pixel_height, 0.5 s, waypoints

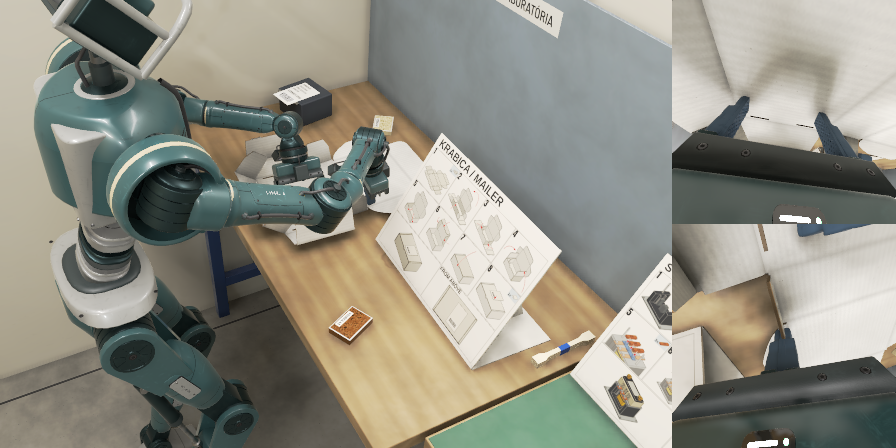R 94 1090 1374, 6 97 25, -41 -20 89, 0. L -68 1118 1368, 18 88 -44, 93 0 38, 92. Base. Camera 1136, 1 65 76, 100 -1 0

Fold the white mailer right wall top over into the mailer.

R353191078502500494500 L303211006501500500501 B500500500
